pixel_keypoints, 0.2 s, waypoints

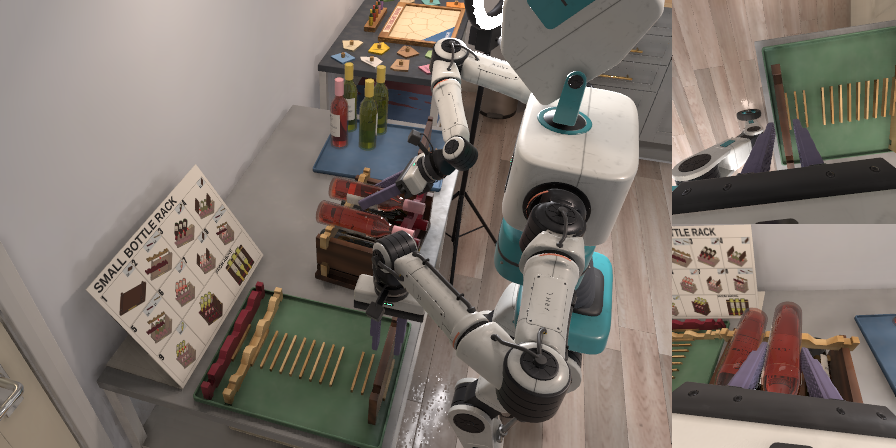R 83 -66 1395, -73 34 59, 39 -51 77, 57. L 101 240 1130, 0 75 67, -96 -19 21, 33. Base. Camera 1060, -1 -75 -67

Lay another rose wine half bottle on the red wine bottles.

R572436506528474508538455503 L553619500537672500562682500 B500500500
